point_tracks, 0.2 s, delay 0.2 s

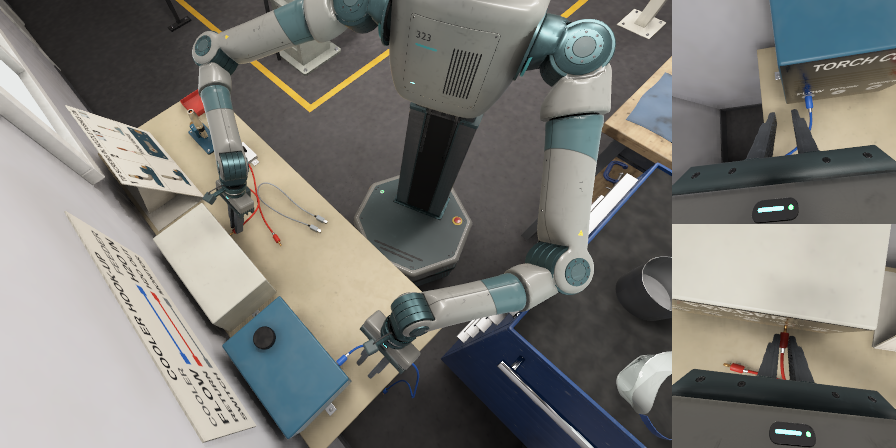R -318 8 1127, -17 62 76, -67 -64 37, 15. L 79 353 874, -28 68 68, -67 -65 37, 29. Base. Camera 1862, -7 -43 -90
0: (234.2, 200.5, 1.035)
1: (239.0, 229.2, 1.120)
2: (232.7, 222.1, 1.133)
10: (384.9, 344.0, 0.792)
11: (359.8, 357.6, 0.883)
12: (373.6, 373.2, 0.865)
base: (0.000, 0.000, 0.000)

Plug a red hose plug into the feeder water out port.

0: (227.0, 205.8, 1.028)
1: (231.0, 232.7, 1.116)
2: (227.5, 228.6, 1.124)
10: (385.1, 343.8, 0.792)
11: (360.0, 357.5, 0.883)
12: (373.7, 373.0, 0.865)
base: (0.000, 0.000, -0.001)
